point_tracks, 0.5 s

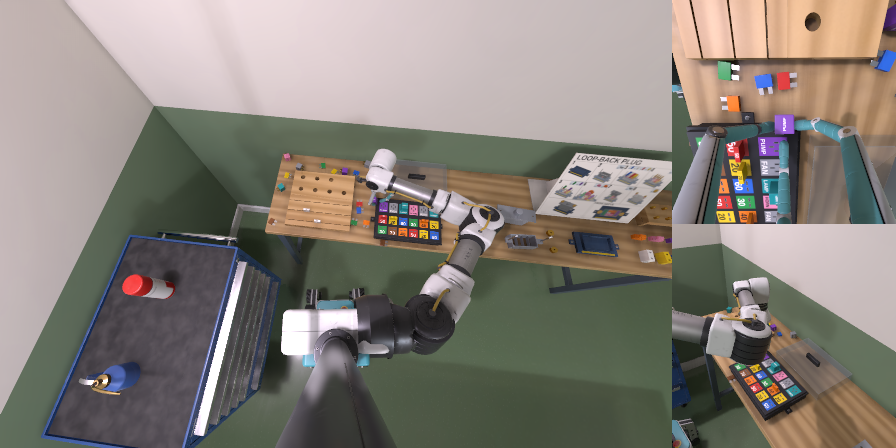R 187 -108 1146, 7 37 93, 60 -76 25, 29, tips 0 -21 199, 20 11 200, -16 9 199. Base. Camera 1084, 0 -36 -93
0: (378.0, 186.4, 1.034)
1: (372.8, 203.5, 1.139)
2: (378.7, 195.7, 1.152)
3: (0.000, -0.021, 0.199)
4: (0.020, 0.011, 0.200)
5: (-0.016, 0.009, 0.199)
base: (0.000, 0.000, 0.000)

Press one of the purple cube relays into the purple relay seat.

0: (368.1, 185.2, 1.036)
1: (376.8, 201.0, 1.129)
2: (380.4, 195.3, 1.131)
3: (0.000, -0.016, 0.199)
4: (0.014, 0.007, 0.198)
5: (-0.013, 0.008, 0.198)
base: (0.000, 0.000, -0.001)
